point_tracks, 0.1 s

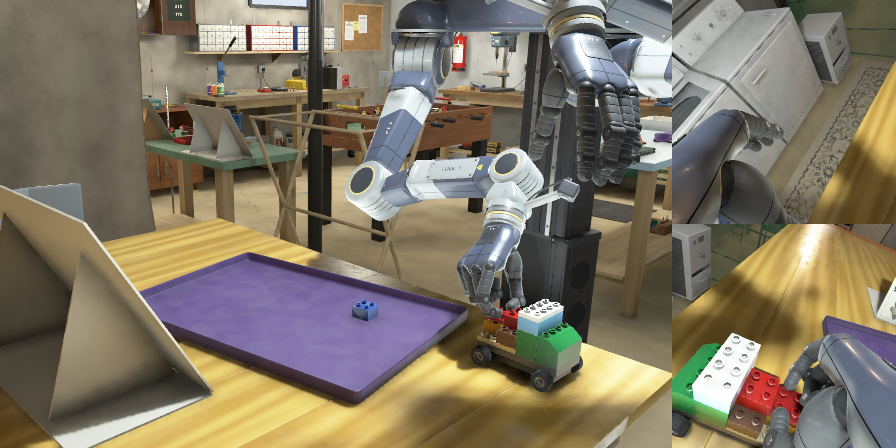R 245 137 963, 15 99 -3, -74 10 -66, 10, tips 18 29 106, 17 65 108, 7 44 66, -10 42 58, -21 41 53. L 246 -70 720, -17 95 25, -19 -28 94, 96, tips 15 12 123, 21 -106 124, 4 -106 125, -13 -107 122, -28 -104 102. Base. Camera 1426, 1 -96 -27
0: (489.9, 235.3, 0.966)
1: (509.0, 314.9, 0.973)
2: (497.1, 318.8, 0.953)
3: (0.018, 0.029, 0.106)
4: (0.017, 0.065, 0.108)
5: (0.007, 0.044, 0.066)
6: (-0.010, 0.042, 0.058)
7: (-0.021, 0.041, 0.053)
10: (589.9, 45.9, 0.690)
11: (535.5, 149.3, 0.774)
12: (590.4, 169.0, 0.665)
13: (0.015, 0.012, 0.123)
14: (0.021, -0.106, 0.124)
15: (0.004, -0.106, 0.125)
16: (-0.013, -0.107, 0.122)
17: (-0.028, -0.104, 0.102)
base: (0.000, 0.000, 0.000)

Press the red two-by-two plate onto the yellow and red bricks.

0: (487.9, 239.1, 0.966)
1: (506.4, 318.8, 0.971)
2: (498.4, 321.7, 0.958)
3: (0.018, 0.039, 0.102)
4: (0.019, 0.053, 0.103)
5: (0.007, 0.044, 0.064)
6: (-0.010, 0.043, 0.057)
10: (589.6, 46.0, 0.690)
11: (535.3, 149.5, 0.774)
12: (590.1, 169.1, 0.665)
